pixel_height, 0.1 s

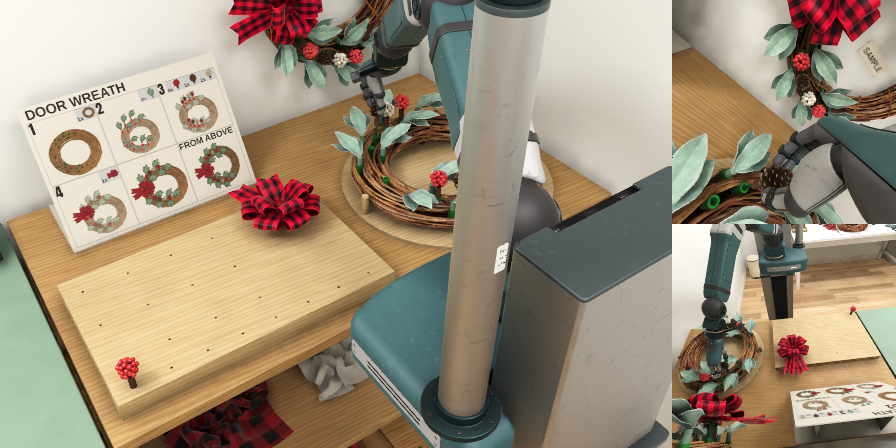R 63 818 1390, 10 99 3, -31 0 95, 28, tips 16 24 124, 24 66 125, 7 68 125. Base. Camera 940, -2 64 77, 100 3 0

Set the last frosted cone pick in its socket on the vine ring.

R375109108500500500485t500510498i499497499m500495498
